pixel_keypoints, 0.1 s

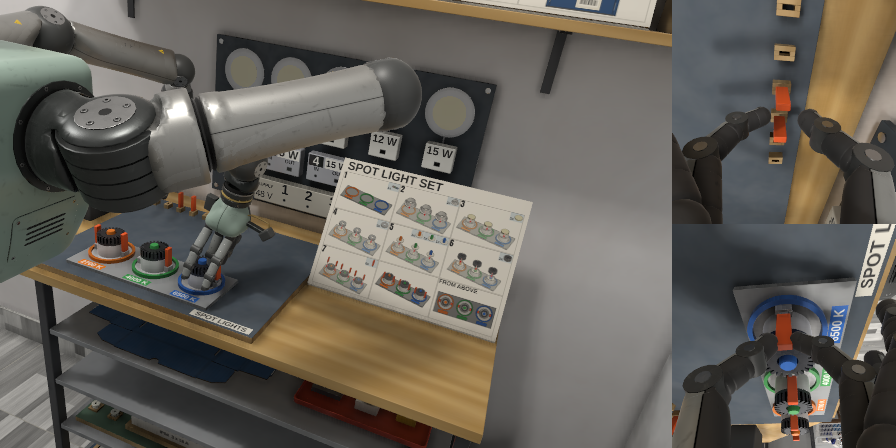R -237 75 1063, -32 82 48, -36 36 -86, 8, tips 0 -13 144, 23 78 145, 0 12 146, -23 77 145. L -410 -107 1385, -10 88 46, 35 -40 85, 22, tips 0 21 145, 23 -101 131, 0 -18 146, -23 -101 131. Base. Camera 626, 13 -90 -41

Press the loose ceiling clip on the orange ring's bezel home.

R396481501385551498380558504i500500500m500500500 L344380504350439506340449502t500500501i500498498m500500500r500498498 B500500500
